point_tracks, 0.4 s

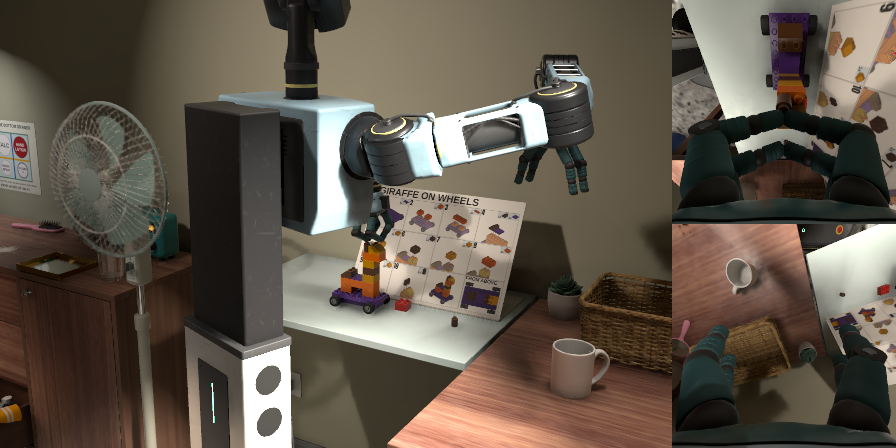R 436 -86 1600, 0 97 26, -64 -20 75, 112, tips 19 -66 131, 19 66 131, -19 66 131, -19 -66 131. L 95 51 1934, 10 98 20, 54 -22 81, 0, tips 19 6 109, 19 -7 109, -19 -6 109, -19 6 109. Base. Camera 721, 0 -97 -26
0: (554.2, 121.8, 1.569)
1: (577.9, 186.2, 1.551)
2: (523.4, 175.8, 1.649)
3: (0.019, -0.066, 0.131)
4: (0.019, 0.066, 0.131)
5: (-0.019, 0.066, 0.131)
6: (-0.019, -0.066, 0.131)
10: (369.3, 195.6, 1.910)
11: (375.7, 242.6, 1.942)
12: (371.7, 244.6, 1.925)
13: (0.019, 0.006, 0.109)
14: (0.019, -0.007, 0.109)
15: (-0.019, -0.006, 0.109)
16: (-0.019, 0.006, 0.109)
base: (0.000, 0.000, 0.000)

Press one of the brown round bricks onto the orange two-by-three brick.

0: (554.0, 121.8, 1.569)
1: (577.8, 186.2, 1.551)
2: (523.4, 175.8, 1.649)
10: (369.3, 200.1, 1.912)
11: (375.7, 247.0, 1.944)
12: (371.6, 249.0, 1.928)
13: (0.019, 0.002, 0.106)
14: (0.019, -0.001, 0.105)
15: (-0.019, 0.000, 0.105)
16: (-0.019, 0.001, 0.105)
